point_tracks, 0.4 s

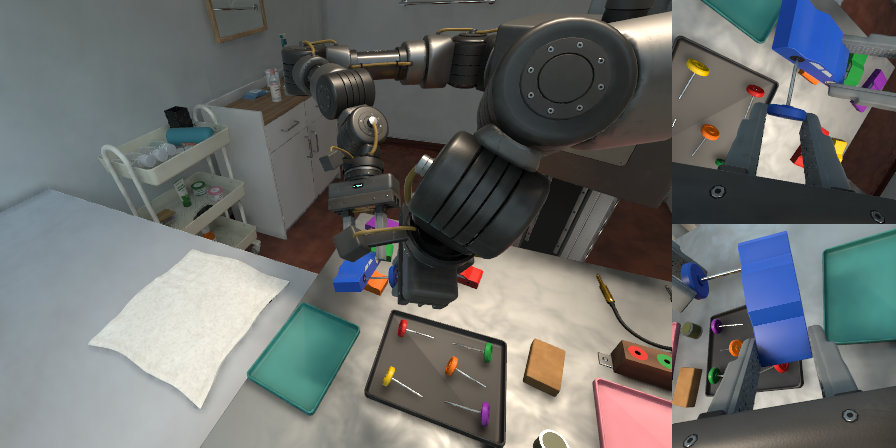R 48 47 524, 1 98 -21, -89 11 44, 40. L 86 69 431, -8 43 90, 10 -89 44, 29. Camera 517, -6 -79 -61
0: (362.5, 181.4, 0.550)
1: (382.7, 251.4, 0.511)
2: (347.7, 254.0, 0.537)
10: (432.0, 240.0, 0.323)
11: (400.9, 257.9, 0.442)
12: (400.4, 293.7, 0.420)

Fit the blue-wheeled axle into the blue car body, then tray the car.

0: (362.6, 181.3, 0.549)
1: (370.8, 252.2, 0.519)
2: (359.1, 253.1, 0.528)
10: (420.6, 240.9, 0.328)
11: (392.6, 268.4, 0.440)
12: (392.2, 282.9, 0.431)
